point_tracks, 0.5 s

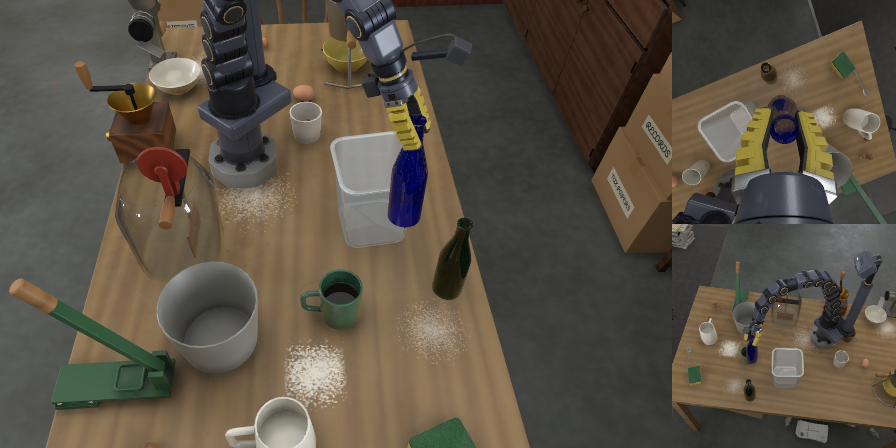R 113 -134 766, 40 72 57, -40 70 -59, 23. Camera 915, 0 -64 -77
0: (384.8, 54.0, 0.697)
1: (419.0, 120.4, 0.778)
2: (409.5, 138.4, 0.753)

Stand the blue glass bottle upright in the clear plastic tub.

0: (366.1, 8.2, 0.767)
1: (397.2, 74.9, 0.846)
2: (393.2, 83.9, 0.830)
